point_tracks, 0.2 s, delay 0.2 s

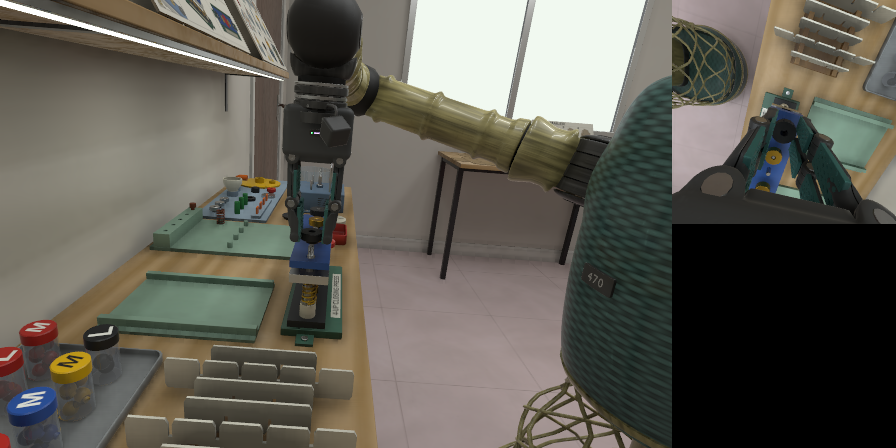R -30 -1 524, -8 95 30, -100 -8 -1, 27. Base. Camera 315, 7 -95 -30
0: (317.8, 128.1, 0.488)
1: (329.7, 224.0, 0.525)
2: (293.8, 221.2, 0.524)
base: (0.000, 0.000, 0.000)

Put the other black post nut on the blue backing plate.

0: (317.7, 131.9, 0.489)
1: (327.7, 227.1, 0.526)
2: (295.5, 224.6, 0.525)
